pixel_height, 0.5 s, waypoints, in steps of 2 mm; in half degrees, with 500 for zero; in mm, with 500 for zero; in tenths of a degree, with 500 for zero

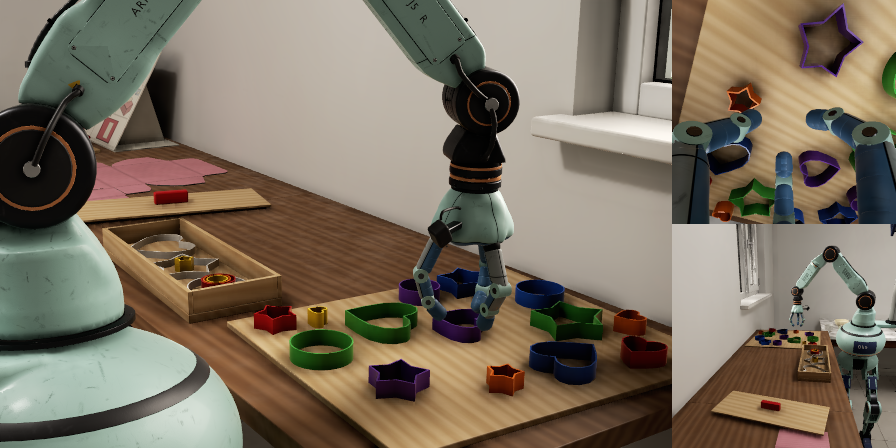R 158 391 1057, -2 100 1, -48 -1 88, 48, tips 0 -32 146, 28 16 146, -28 16 146. Base. Camera 1325, 0 26 97, 100 0 0

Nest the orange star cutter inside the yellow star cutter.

R506343452499501499499i500500500m500500500 B500500500
